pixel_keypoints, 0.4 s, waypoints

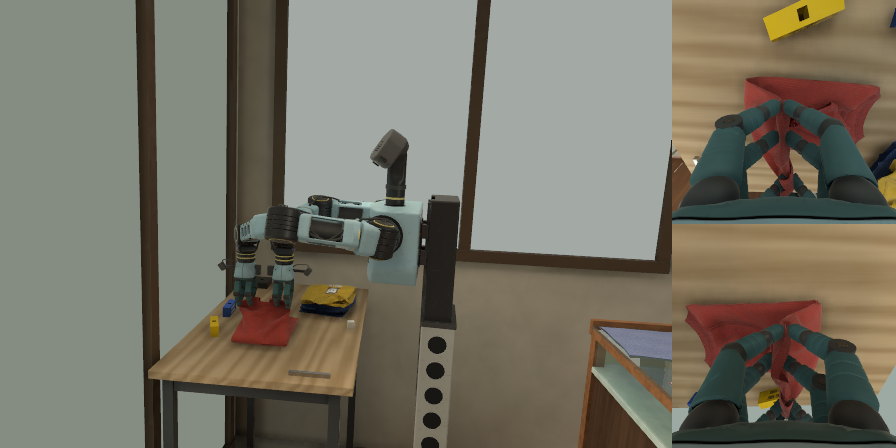R -171 257 1674, -4 99 15, -11 14 -98, 1, tips 18 -6 131, 19 11 130, -19 0 129, -19 -17 130. L -294 251 1687, -4 99 15, 11 -15 98, 0, tips 18 6 132, 19 -10 132, -19 -11 127, -19 7 126. Base. Camera 1450, 4 -99 -16

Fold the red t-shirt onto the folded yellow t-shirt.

R451564534450617528450618534t500525484i500464475m500470475r500533481 L415561535415611535412615529t500471481i500541471m500524487r500477486 B500500500
